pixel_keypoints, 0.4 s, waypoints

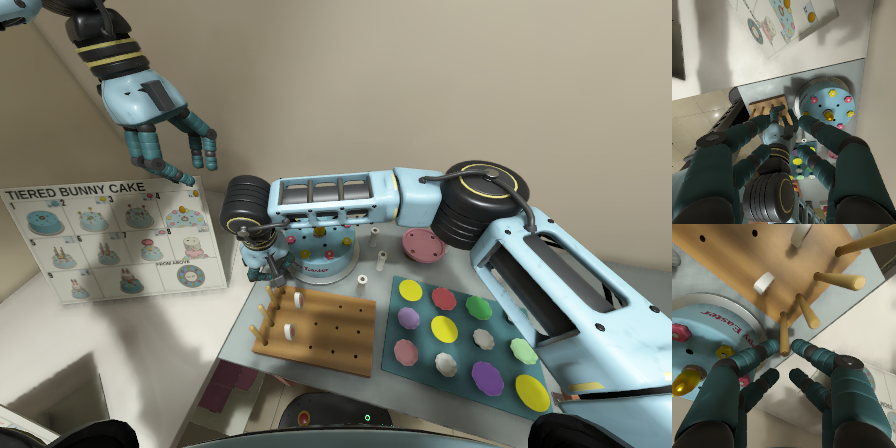R -144 94 503, -9 54 84, -86 38 -34, 11, tips 19 -12 131, 19 15 131, -19 13 131, -19 -13 131. L -236 -90 366, 16 71 69, 45 -67 59, 29, tips 19 23 131, 19 -22 131, -19 -22 131, -19 23 131. Base. Camera 579, 0 -66 -75

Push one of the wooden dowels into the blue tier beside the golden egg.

R425519488440554488430562493t500503500i500500500m500492500r500508500 L299293500369404504342430496t500500500i500500501m500500501r500500500 B500500500
